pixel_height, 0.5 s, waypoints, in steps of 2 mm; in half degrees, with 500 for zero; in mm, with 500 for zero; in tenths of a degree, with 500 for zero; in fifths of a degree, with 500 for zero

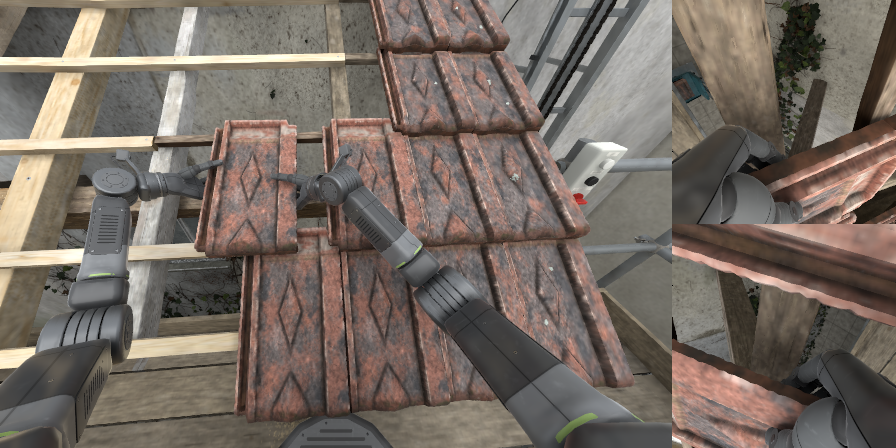R -157 326 535, -93 -10 35, 7 89 45, 26, tips 14 30 126, 22 72 129, 3 71 128, -14 69 124, -28 69 109. L -322 304 568, 83 -29 47, -2 -87 -49, 25, tips 14 -32 126, 21 -72 128, 4 -71 129, -14 -70 123, -27 -68 109. Base. Head 0 40. Camera 1398, 0 67 74, 100 0 0

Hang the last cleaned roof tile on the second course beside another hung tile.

R278180535498501501488t500499500i500501500m500500500r500500500l500501500 L219165548499500499485t502475492i500513497m501514496r502512498l501506499 B500500500 E500500
